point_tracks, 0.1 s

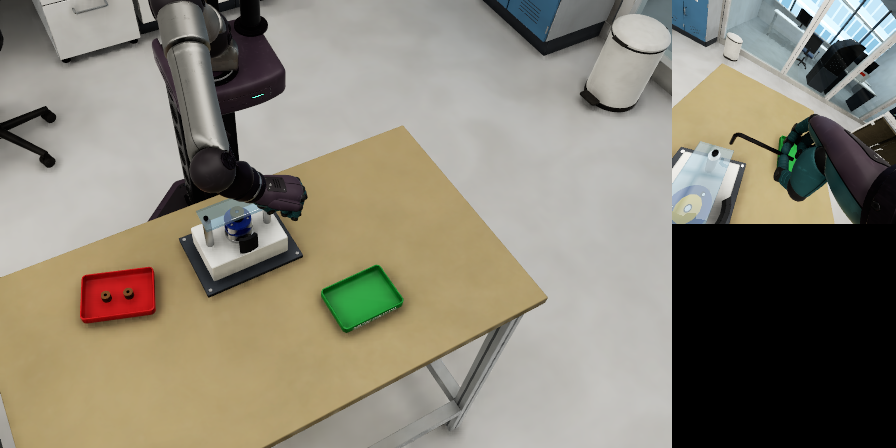R -99 -27 1314, 1 50 86, 96 -25 13, 0, tips 19 38 105, 20 52 107, 7 45 63, -10 43 56, -22 42 51. Base. Camera 1255, 5 -60 -80
0: (279.8, 175.2, 1.210)
1: (280.0, 210.8, 1.313)
2: (289.8, 208.3, 1.315)
3: (0.019, 0.038, 0.105)
4: (0.020, 0.052, 0.107)
5: (0.007, 0.045, 0.063)
6: (-0.010, 0.043, 0.056)
7: (-0.022, 0.042, 0.051)
base: (0.000, 0.000, 0.000)

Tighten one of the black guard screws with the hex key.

0: (280.8, 181.7, 1.224)
1: (280.7, 216.8, 1.326)
2: (290.3, 213.5, 1.330)
3: (0.020, 0.048, 0.100)
4: (0.021, 0.042, 0.100)
6: (-0.010, 0.044, 0.056)
